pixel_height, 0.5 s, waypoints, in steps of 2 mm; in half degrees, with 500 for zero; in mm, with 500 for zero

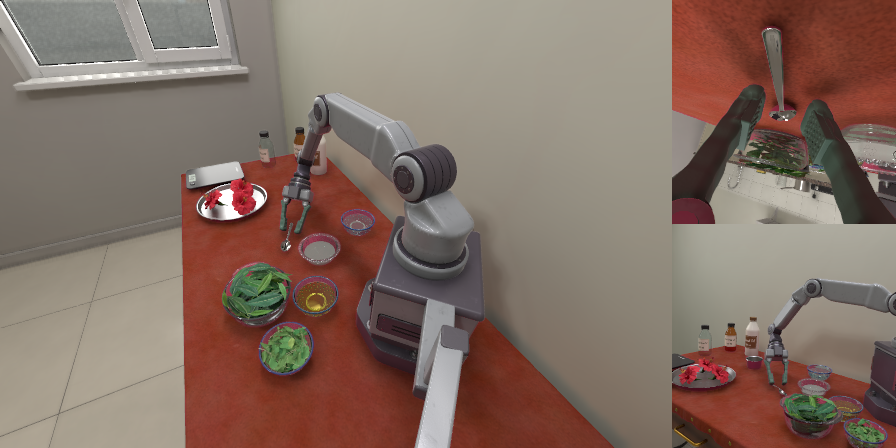R -138 529 645, -21 74 -64, 96 3 -28, 30. Camera 1318, 0 62 78, 100 0 0

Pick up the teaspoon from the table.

R290227395497496497500
